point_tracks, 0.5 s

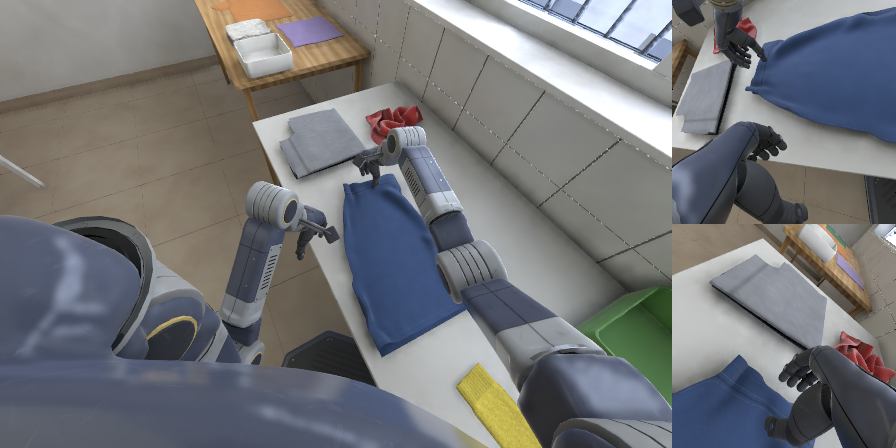R 104 -144 782, 3 57 82, -39 -75 53, 47, tips 15 16 125, 21 77 126, 4 78 126, -13 78 122, -27 80 109. L -65 49 629, -12 69 71, -45 60 -66, 73, tips 15 -3 125, 21 -90 125, 4 -91 125, -13 -91 122, -28 -92 108. Base. Head 17 59. Camera 1430, 0 -51 -86
0: (371.5, 145.9, 0.683)
1: (373.0, 184.3, 0.764)
2: (363.3, 170.5, 0.800)
3: (0.015, 0.016, 0.125)
4: (0.021, 0.077, 0.126)
5: (0.004, 0.078, 0.126)
6: (-0.013, 0.078, 0.122)
7: (-0.027, 0.080, 0.109)
10: (311.9, 207.7, 0.543)
11: (299.3, 255.0, 0.598)
12: (318.4, 231.1, 0.659)
13: (0.015, -0.003, 0.125)
14: (0.021, -0.090, 0.125)
15: (0.004, -0.091, 0.125)
16: (-0.013, -0.091, 0.122)
17: (-0.028, -0.092, 0.108)
base: (0.000, 0.000, 0.000)
head: (0.295, 1.028)

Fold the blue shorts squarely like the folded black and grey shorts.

0: (385.1, 140.1, 0.643)
1: (380.9, 181.1, 0.726)
2: (376.3, 164.8, 0.762)
6: (-0.012, 0.079, 0.121)
10: (312.0, 207.7, 0.543)
11: (299.3, 255.0, 0.598)
12: (318.4, 231.1, 0.659)
14: (0.021, -0.091, 0.125)
16: (-0.012, -0.092, 0.122)
17: (-0.028, -0.093, 0.108)
